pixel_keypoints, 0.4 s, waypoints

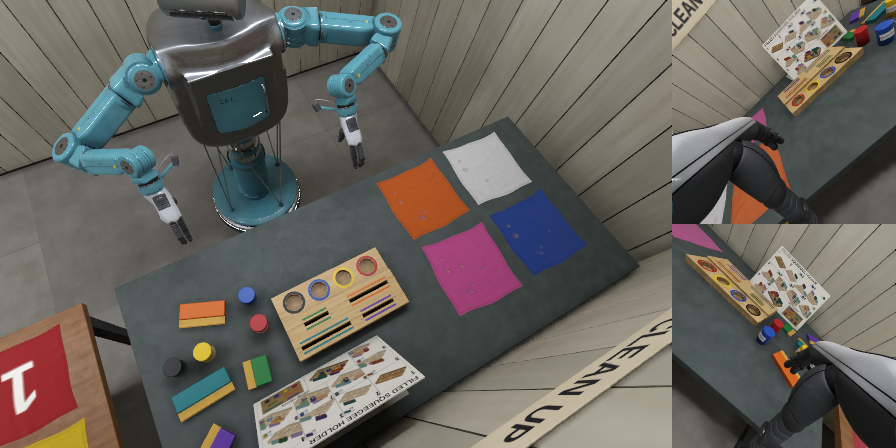R -464 -3 1109, -5 42 91, 48 81 -35, 96, tips 15 -12 123, 21 106 124, 4 106 125. L 43 -243 1253, -6 42 91, -48 -81 35, 96, tips 15 12 123, 21 -106 124, 4 -106 125. Base. Camera 2016, 6 -42 -91

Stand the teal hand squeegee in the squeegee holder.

R331470501339475500352522501 L515358501503374500520412501 B563442501
